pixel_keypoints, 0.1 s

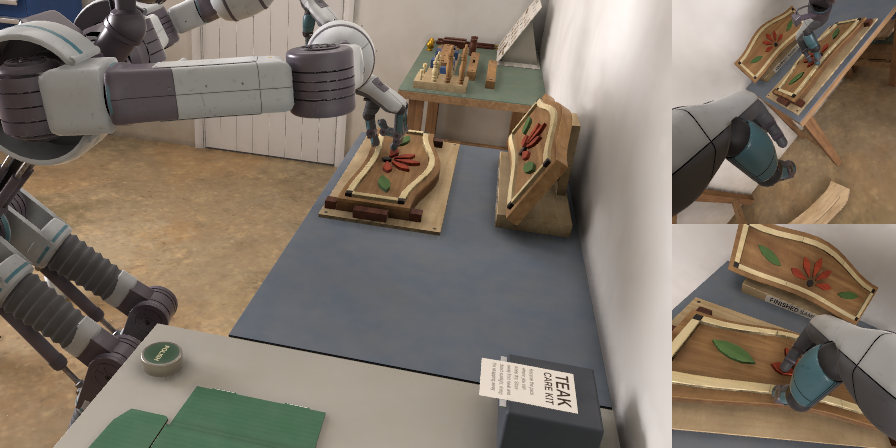R 119 -200 1668, -1 85 52, 89 24 -38, 14, tips 22 34 153, 23 81 155, 9 54 93. L -46 -478 1960, -5 90 44, -79 -31 53, 13, tips 21 -34 153, 23 -81 155, 9 -54 93. Camera 609, 6 -90 -44

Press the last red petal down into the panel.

R550306501539374501555379500t500500500i500501500m500500500 L485184500t500500500i500500500m500500500
